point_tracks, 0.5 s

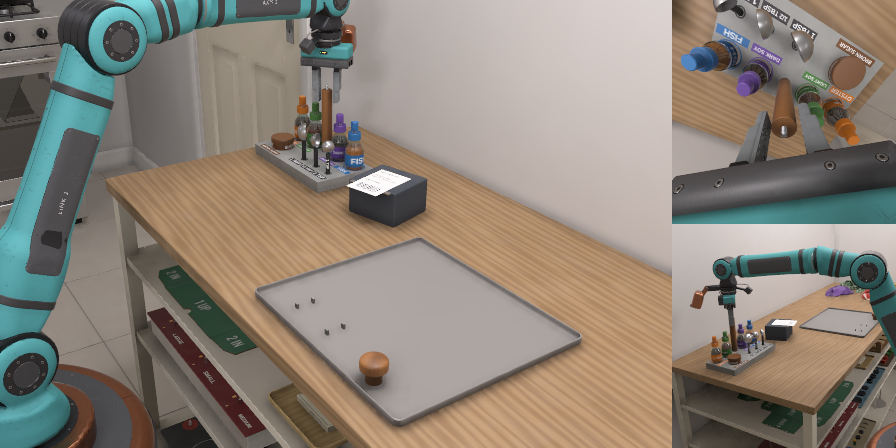R -20 -294 1775, 0 90 44, -96 -12 26, 33. Base. Camera 680, 0 -90 -44
0: (325.8, 43.2, 1.723)
1: (337.2, 96.3, 1.768)
2: (315.2, 94.4, 1.782)
base: (0.000, 0.000, 0.000)

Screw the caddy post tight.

0: (325.9, 43.0, 1.722)
1: (333.0, 92.4, 1.794)
2: (319.3, 97.8, 1.755)
